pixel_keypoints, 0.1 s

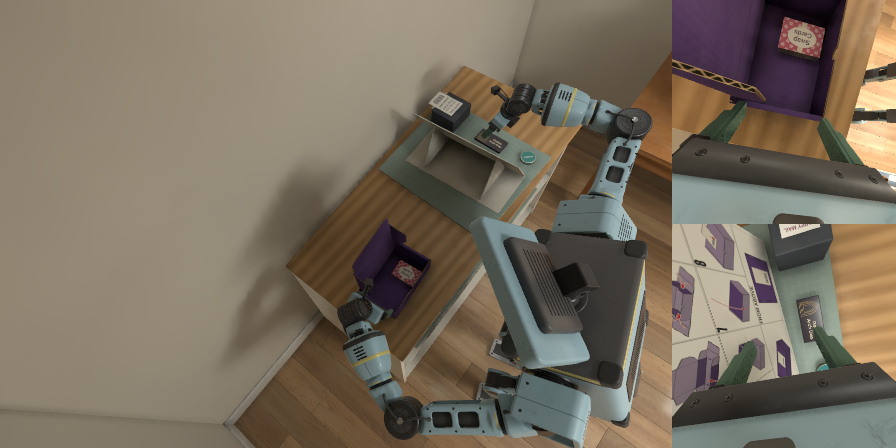R 567 -352 1608, -11 21 97, 67 -71 23, 81. L 133 265 1485, 40 3 92, 80 47 -37, 100. Base. Camera 1562, -16 -43 -89

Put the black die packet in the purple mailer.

R671335532647369530663343529 L526624500554631500524602500 B500500500
